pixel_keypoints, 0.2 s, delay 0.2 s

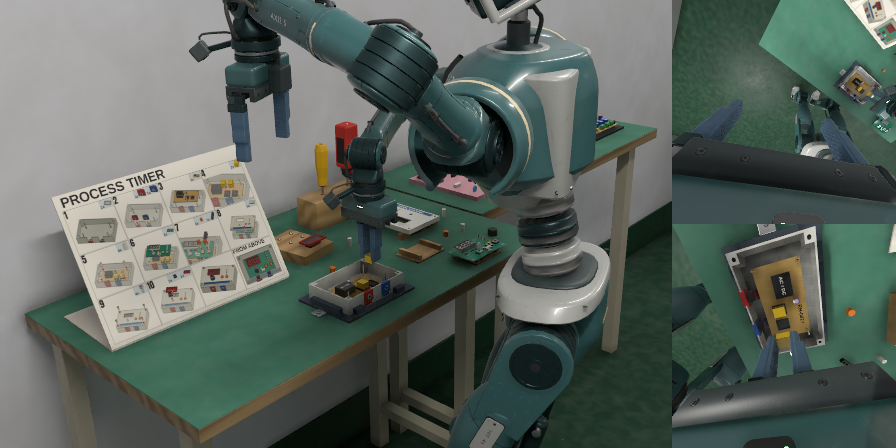R 69 58 1762, 5 92 38, -70 -24 67, 18. L -106 -122 1291, 4 92 38, 40 -37 84, 110. Base. Camera 818, -4 -92 -38

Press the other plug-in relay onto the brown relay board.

R531484507537568510529564504 B500500500
